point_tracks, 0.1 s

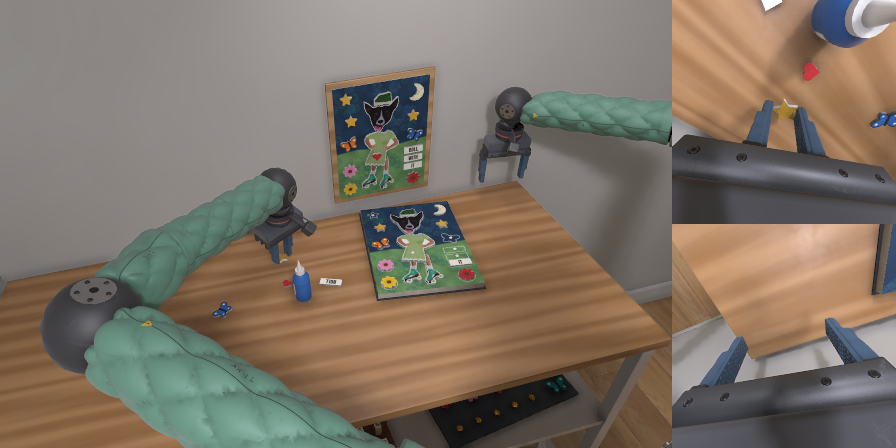R 456 -135 1317, 7 78 63, -99 11 -3, 99. L -132 74 1159, -2 72 69, -71 48 -52, 28. Base. Camera 835, -7 -78 -63
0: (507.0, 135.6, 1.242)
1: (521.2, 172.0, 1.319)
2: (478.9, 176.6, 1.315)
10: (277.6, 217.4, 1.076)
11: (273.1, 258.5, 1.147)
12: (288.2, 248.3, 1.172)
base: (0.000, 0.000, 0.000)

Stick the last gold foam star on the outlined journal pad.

0: (507.0, 135.7, 1.242)
1: (521.1, 172.1, 1.319)
2: (478.9, 176.6, 1.316)
10: (299.3, 206.4, 1.103)
11: (294.2, 246.2, 1.176)
12: (308.0, 238.1, 1.197)
